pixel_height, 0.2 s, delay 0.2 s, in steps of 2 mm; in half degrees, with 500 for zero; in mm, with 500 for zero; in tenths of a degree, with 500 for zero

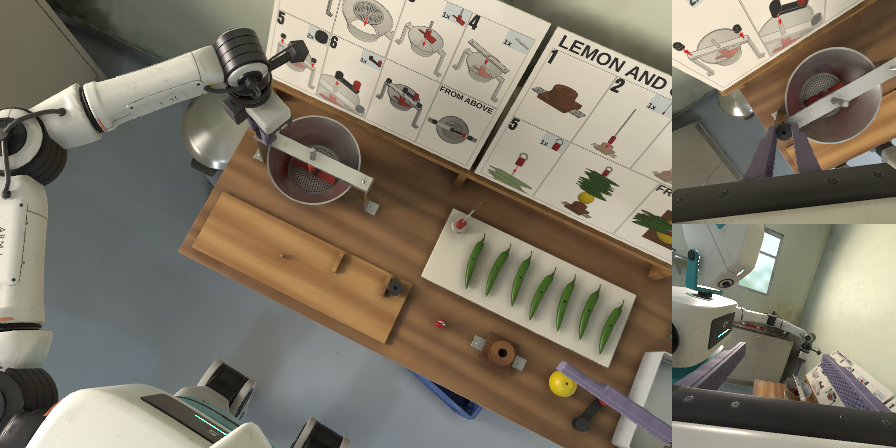R 203 650 -66, -81 7 59, 57 -16 81, 128. L -123 993 393, 0 100 0, 66 0 -75, 25. Base. Camera 1915, 0 97 22, 100 0 0

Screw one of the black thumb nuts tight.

R532428633 L262129462499604500475 B500500500
